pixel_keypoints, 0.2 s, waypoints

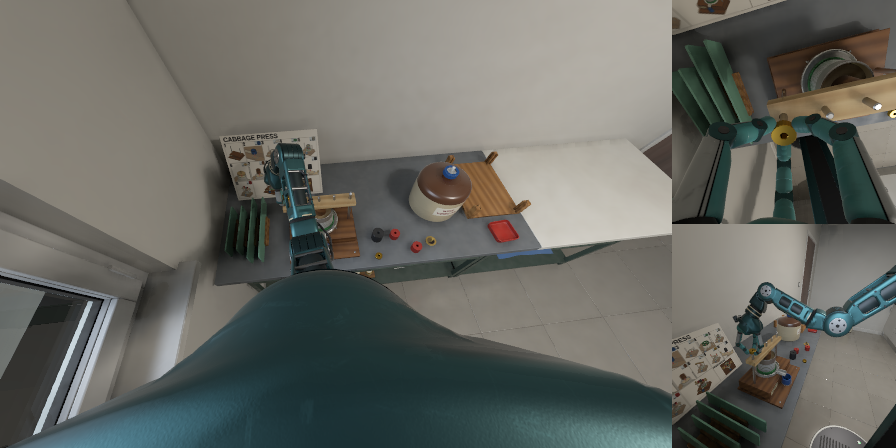R -183 -100 817, 0 50 86, 81 51 -30, 24, tips 0 -20 151, 17 10 151, -19 11 152. Base. Camera 913, 0 -50 -87

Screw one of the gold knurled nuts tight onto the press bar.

R441424499447454500451462500t500504499i495497498m506496498 B500500500
